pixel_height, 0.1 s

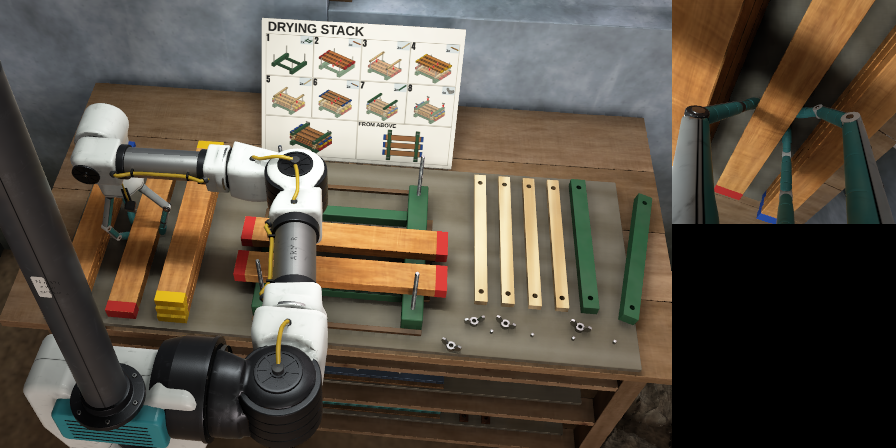R -419 1277 929, 0 100 0, -99 0 10, 48, tips 0 -46 199, 16 15 196, -16 15 197. Base. Camera 1302, -1 81 59, 100 1 0

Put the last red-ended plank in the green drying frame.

R137225034500500500485t500539491i499472494m501472494 B500500500
